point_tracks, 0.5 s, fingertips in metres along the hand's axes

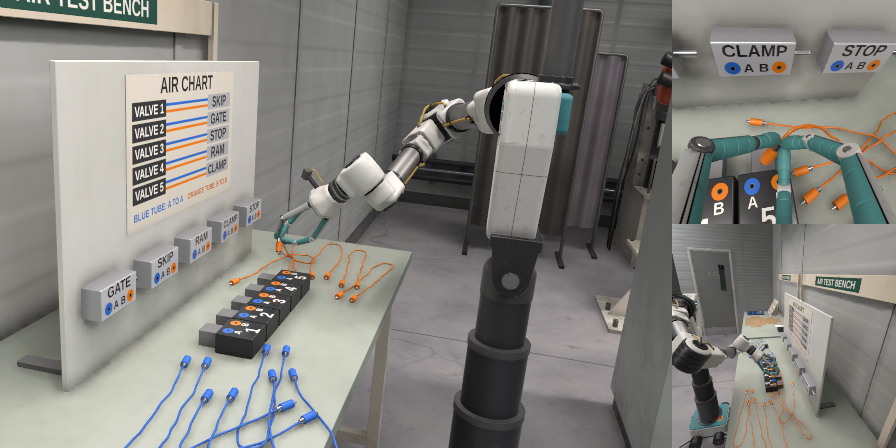R -140 31 1634, -69 51 51, 65 13 75, 2, tips 0 -11 199, 1 1 200, -7 4 198. Base. Camera 607, 7 -96 -26
0: (311.8, 210.5, 1.573)
1: (277.1, 234.6, 1.626)
2: (283.1, 235.6, 1.642)
3 thumb: (0.000, -0.011, 0.199)
4 index: (0.001, 0.001, 0.200)
5 middle: (-0.007, 0.004, 0.198)
base: (0.000, 0.000, 0.000)

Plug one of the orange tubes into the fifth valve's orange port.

0: (328.2, 219.0, 1.582)
1: (285.9, 234.7, 1.620)
2: (289.4, 233.6, 1.639)
3 thumb: (0.000, -0.004, 0.197)
4 index: (-0.008, -0.005, 0.195)
5 middle: (-0.002, 0.000, 0.196)
